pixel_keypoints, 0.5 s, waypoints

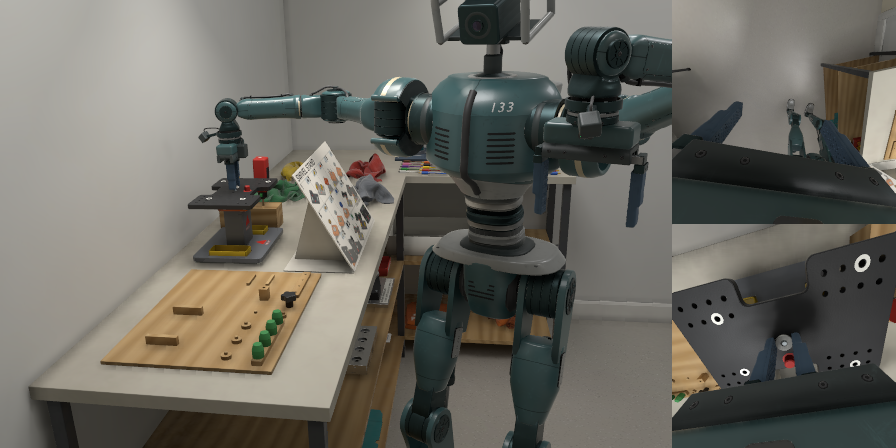R -289 -114 1859, 5 95 31, 17 -31 93, 22. L 337 -18 887, 4 95 32, -81 -15 56, 110. Base. Camera 673, -4 -95 -32

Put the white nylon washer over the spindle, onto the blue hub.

R394381502397445505399441498 L753347500 B500500500
